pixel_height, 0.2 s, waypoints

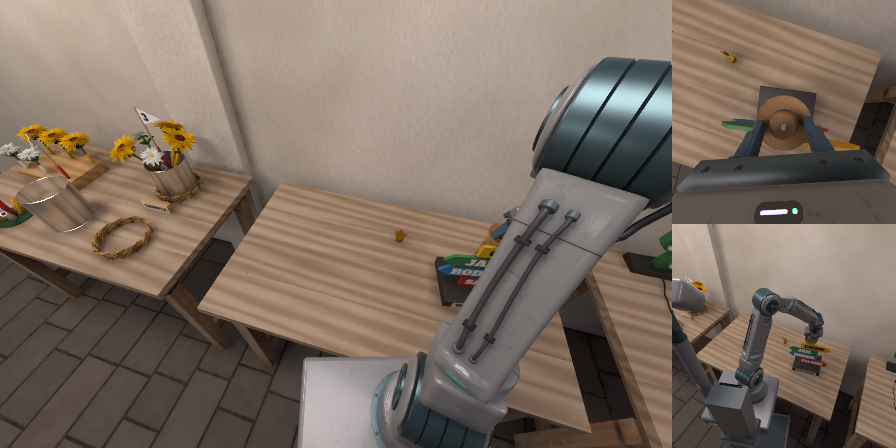R 446 524 436, -3 95 32, 99 -1 11, 56. Base. Camera 804, 0 75 66, 100 0 0

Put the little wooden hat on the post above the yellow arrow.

R509232282500500500500 B500500500
